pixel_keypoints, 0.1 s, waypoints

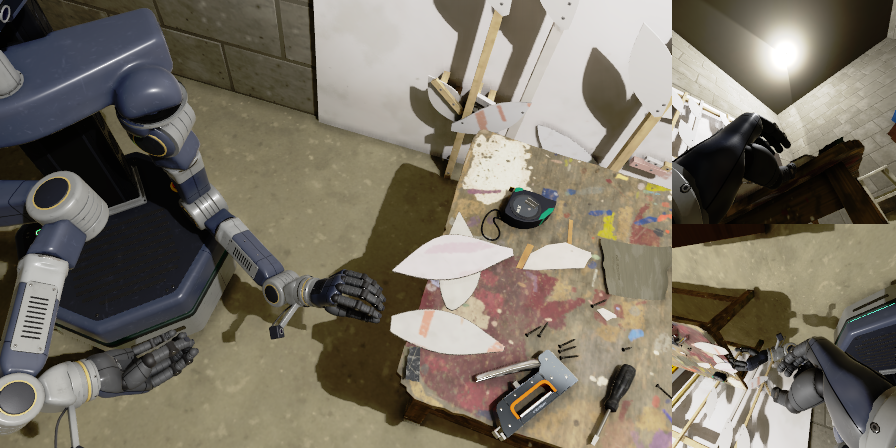R -238 196 805, 83 -49 27, 0 48 88, 24, tips 15 27 124, 21 66 125, 4 67 126, -13 66 121, -28 69 110. L 72 174 973, 91 37 -16, -5 49 87, 24, tips 15 -27 124, 21 -66 126, 4 -67 125, -12 -67 122, -27 -69 110. Camera 928, 0 -51 -86

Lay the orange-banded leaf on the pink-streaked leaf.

R279749501347678503353688498t499500500i500500500m500500500l500500500 L485600498540643498544632498t500500500m500500500r500500500l500501500
